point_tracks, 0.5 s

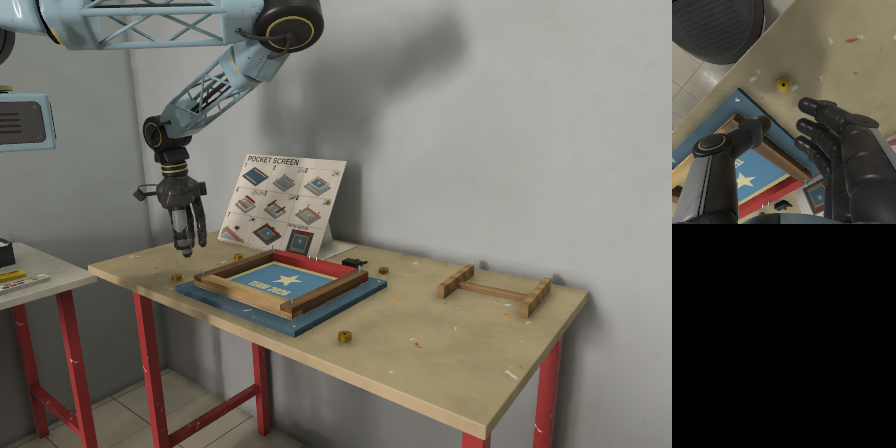R -368 49 1211, 7 94 33, -14 -32 94, 33, tips 0 -29 176, 30 27 178, 0 27 178, -30 27 178. Camera 433, -2 -97 -25
0: (178.9, 196.3, 1.171)
1: (185.8, 246.4, 1.186)
2: (188.8, 238.8, 1.236)
3: (0.000, -0.029, 0.176)
4: (0.030, 0.027, 0.178)
5: (0.000, 0.027, 0.178)
6: (-0.030, 0.027, 0.178)

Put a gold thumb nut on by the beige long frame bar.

0: (169.2, 215.8, 1.192)
1: (172.6, 265.7, 1.195)
2: (176.5, 258.9, 1.247)
3: (0.000, -0.030, 0.176)
6: (-0.030, 0.028, 0.178)
